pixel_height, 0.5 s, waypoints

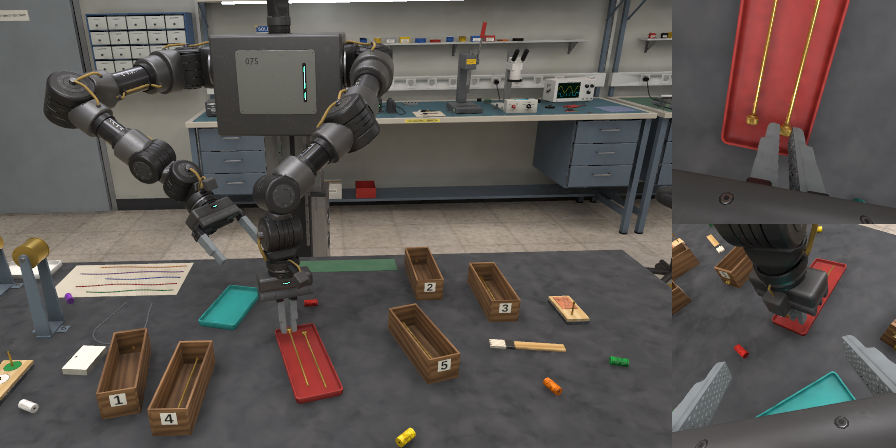R -220 466 1024, 65 63 -43, -55 0 -84, 110. L -111 602 920, 4 99 -11, -96 0 -28, 11. Base. Camera 635, -1 37 93, 100 2 0

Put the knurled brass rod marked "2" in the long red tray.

R239247168 L288331017500501500515 B500500499
